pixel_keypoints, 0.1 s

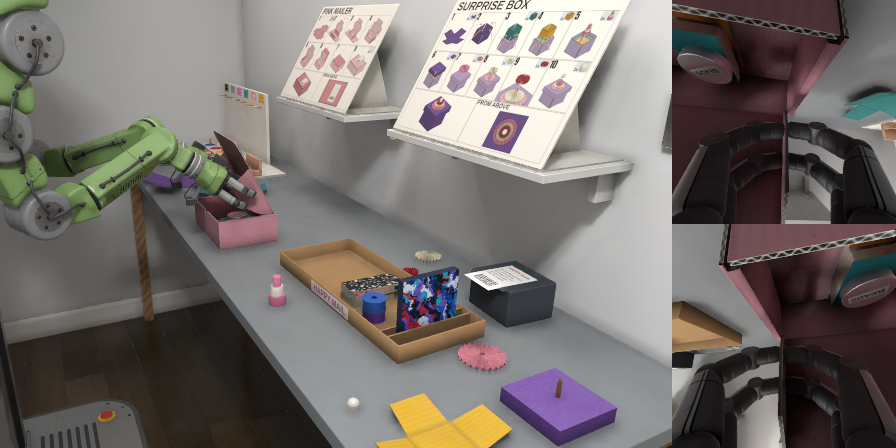R -212 -63 1445, 75 45 48, -35 -36 87, 0, tips 19 -8 130, 18 6 130, -18 6 131, -18 -8 130. L -303 -122 1614, 69 41 59, -55 -23 80, 0, tips 19 8 130, 18 -6 130, -18 -7 131, -18 8 131. Base. Camera 533, 1 -94 -33

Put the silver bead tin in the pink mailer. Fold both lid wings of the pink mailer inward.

R367452502413473501412469501t500514489i500478482m500477481r500524483 L348425504387441502390443502t499486489i500522483m500523481r500476483 B500500500
